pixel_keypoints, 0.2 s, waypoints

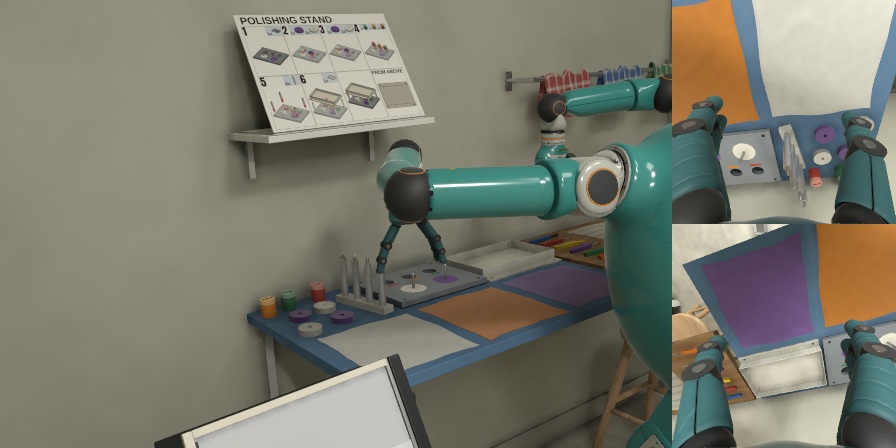R 541 -53 1640, 7 97 21, -94 14 -31, 126, tips 0 -75 146, 12 74 147, -12 74 147. L 166 82 1457, 8 97 21, -93 15 -35, 126, tips 0 75 145, 12 -74 147, -12 -74 147. Base. Camera 558, -7 -97 -21

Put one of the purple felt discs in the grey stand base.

R714396500 L570475500 B518531500
